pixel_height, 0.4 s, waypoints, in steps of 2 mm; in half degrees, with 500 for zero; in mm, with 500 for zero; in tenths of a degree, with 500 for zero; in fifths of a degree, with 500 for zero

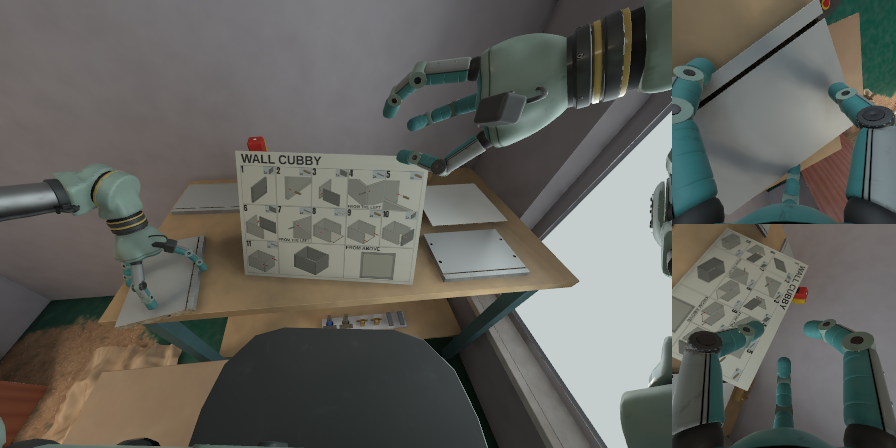R 94 121 298, -68 52 51, -1 -71 71, 50, tips 0 -33 146, 29 17 147, -29 17 147. L -414 480 278, 8 95 -31, 24 -32 -92, 140, tips 0 62 150, 81 -31 142, -81 -28 142. Base. Head 1 45. Camera 1299, 0 71 71, 100 0 0

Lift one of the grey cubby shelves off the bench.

R406129588500500500499t500500500i500500500m500500500 L161280413501500500497t500511496i474497507m527493506 B500500500
